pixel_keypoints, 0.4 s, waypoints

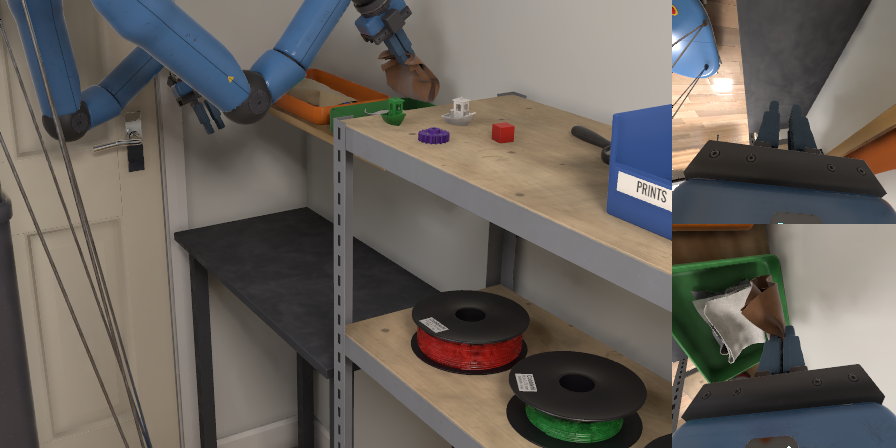R 138 -332 1894, 50 66 57, 70 -69 18, 7. L -278 -224 2194, 42 89 18, 82 -46 34, 17. Base. Camera 899, 0 -93 -36

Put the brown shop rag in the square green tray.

R550213515573289514580278514 L355282500 B500500500
